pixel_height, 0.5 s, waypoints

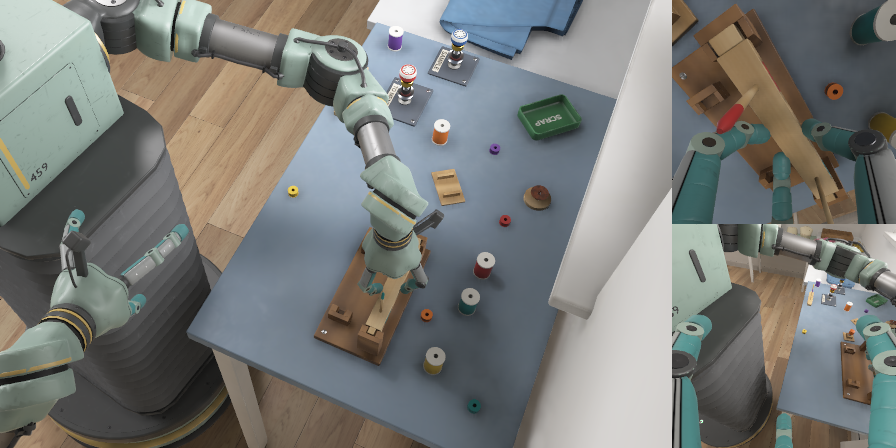R -268 838 477, 20 45 87, 83 39 -39, 142, tips 0 -82 147, 71 41 147, -71 41 147. L 94 1112 578, 3 100 -1, 91 -3 -42, 32, tips 0 28 147, 18 -13 145, -17 -13 145. Camera 1184, 0 85 53, 100 0 0

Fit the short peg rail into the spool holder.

R130252346500500500500 L390253142500500500537t500514500i518492502m481492502
